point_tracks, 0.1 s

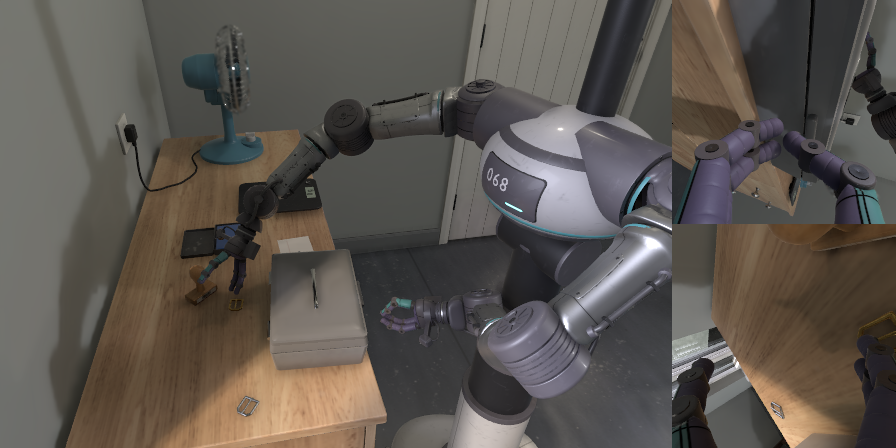R -219 112 857, -44 89 -9, 42 30 85, 83, tips 0 -48 96, 8 47 97, -8 47 97. L 89 164 822, -89 12 43, -32 -84 -43, 0, tips 0 5 93, 8 -6 95, -8 -6 95. Camera 642, 0 -83 -55
0: (248.2, 225.7, 0.868)
1: (200.1, 277.1, 0.813)
2: (235.4, 287.5, 0.901)
3: (0.000, -0.048, 0.096)
4: (0.008, 0.047, 0.097)
5: (-0.008, 0.047, 0.097)
10: (451.3, 311.5, 0.771)
11: (383.0, 309.9, 0.818)
12: (386.1, 318.3, 0.827)
13: (0.000, 0.005, 0.093)
14: (0.008, -0.006, 0.095)
15: (-0.008, -0.006, 0.095)

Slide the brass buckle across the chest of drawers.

0: (248.1, 225.9, 0.868)
1: (200.0, 277.3, 0.813)
2: (235.3, 287.7, 0.901)
10: (451.4, 311.5, 0.771)
11: (382.1, 307.2, 0.815)
12: (387.1, 320.9, 0.829)
13: (0.000, 0.013, 0.096)
14: (0.008, -0.012, 0.097)
15: (-0.008, -0.012, 0.097)
